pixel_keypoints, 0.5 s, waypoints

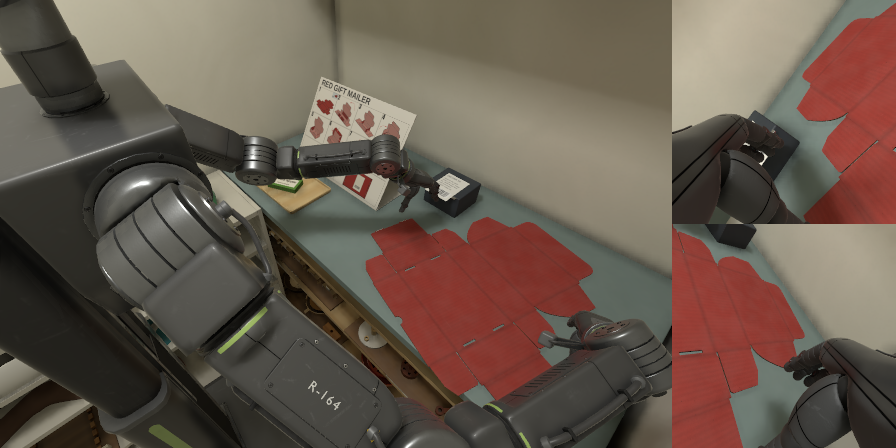R 410 215 583, 10 70 71, 52 -64 56, 81, tips 13 -10 103, 18 89 104, 3 90 105, -11 90 102, -24 88 86. L 217 -55 876, 9 68 73, -93 33 -19, 81, tips 13 10 103, 18 -89 104, 3 -90 105, -11 -90 102, -24 -88 86. Base. Camera 1488, -6 -71 -70

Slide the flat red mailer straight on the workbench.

R746659579715741572723671565 L583442552 B500500500
